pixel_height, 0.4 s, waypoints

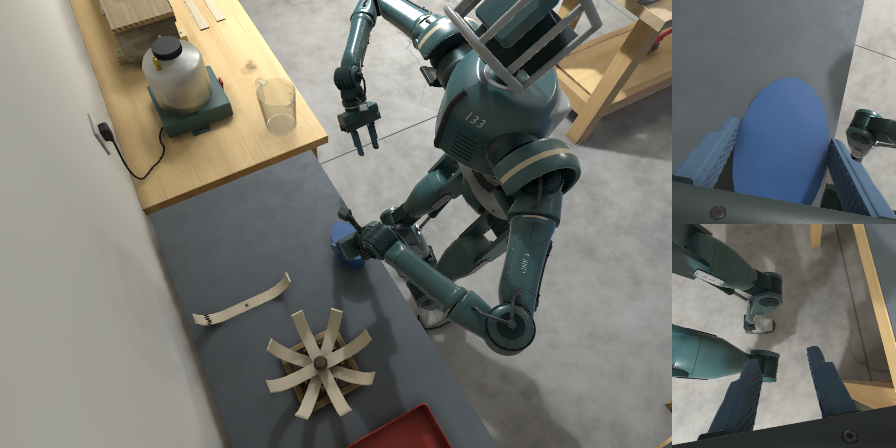R 80 1017 855, 29 83 -49, -85 -1 -52, 40. L 19 1016 553, -31 82 48, 84 0 55, 75. Base. Camera 1093, -1 86 51, 100 1 0

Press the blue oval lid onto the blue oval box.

R367147076 L348242056500500500490 B500500500
